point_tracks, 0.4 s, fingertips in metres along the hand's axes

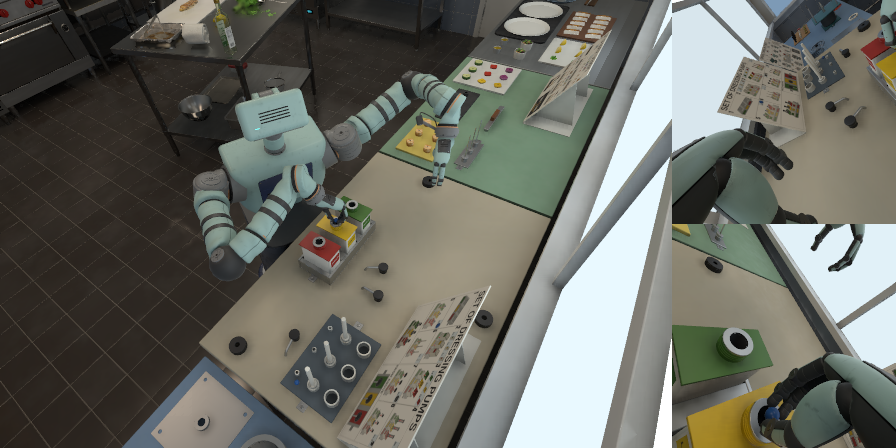R 0 -15 1142, 7 64 77, 99 6 -13, 9, tips 13 27 104, 21 49 105, 6 48 105. L 297 -143 1093, 6 64 77, 15 -77 62, 46, tips 13 -10 104, 20 -68 106, 5 -68 105. Base. Camera 1019, -7 -64 -77
0: (332.4, 190.8, 1.050)
1: (330.5, 217.9, 1.144)
2: (339.8, 218.5, 1.140)
3 thumb: (0.013, 0.027, 0.104)
4 index: (0.021, 0.049, 0.105)
5 middle: (0.006, 0.048, 0.105)
10: (441.7, 142.1, 1.001)
11: (435.1, 167.2, 1.113)
12: (435.6, 182.5, 1.072)
13 thumb: (0.013, -0.010, 0.104)
14 index: (0.020, -0.068, 0.106)
15 middle: (0.005, -0.068, 0.105)
base: (0.000, 0.000, 0.000)

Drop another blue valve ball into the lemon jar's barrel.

0: (332.2, 190.0, 1.048)
1: (328.3, 217.1, 1.143)
2: (341.7, 217.9, 1.138)
3 thumb: (0.013, 0.021, 0.104)
4 index: (0.021, 0.056, 0.105)
5 middle: (0.006, 0.057, 0.105)
10: (441.6, 142.0, 1.000)
11: (435.0, 167.2, 1.113)
12: (435.5, 182.5, 1.072)
14 index: (0.020, -0.069, 0.106)
